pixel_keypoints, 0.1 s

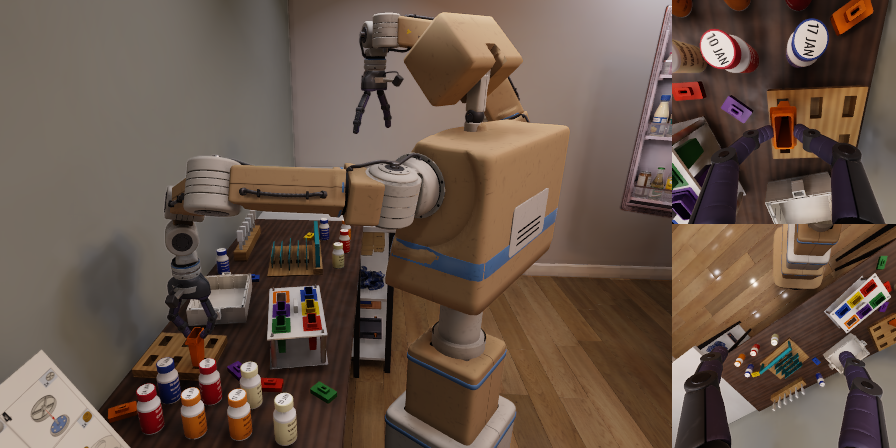R 104 -278 1237, -1 93 36, -67 26 -70, 126, tips 0 -74 146, 0 74 147. L -321 246 998, 1 93 35, -100 -3 9, 19, tips 0 18 146, 0 -18 147. Base. Camera 683, -1 -94 -35

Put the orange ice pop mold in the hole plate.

R537286500550348500519356500i500500500 L352558486354629485365630487t500488496i500517494 B500500500
